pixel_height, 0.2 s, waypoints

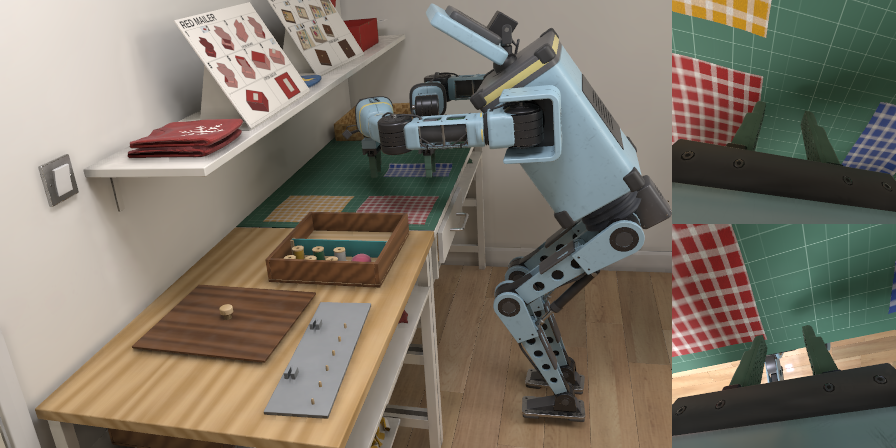R 229 675 2064, -1 100 -1, 31 1 95, 44. L 58 675 2119, 0 100 1, 32 -1 95, 44. Base. Camera 749, -4 37 93, 99 11 0

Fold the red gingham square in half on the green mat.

R425178074501500500500 L369178073500500500500 B500501500
